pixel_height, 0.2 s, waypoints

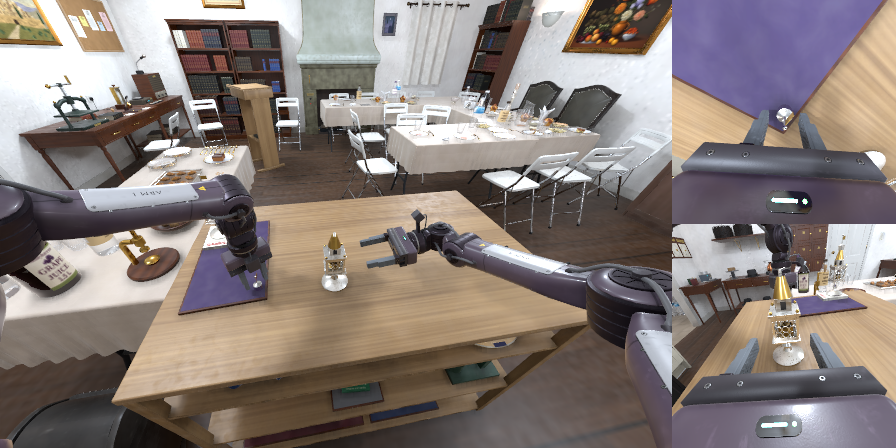R 88 445 450, -98 18 -13, -13 1 99, 74. L -228 512 409, 1 100 -1, 77 0 63, 43. Base. Camera 556, 0 61 80, 100 0 0

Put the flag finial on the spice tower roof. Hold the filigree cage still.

R340258097500501500500 L256283026500501500500 B500500500
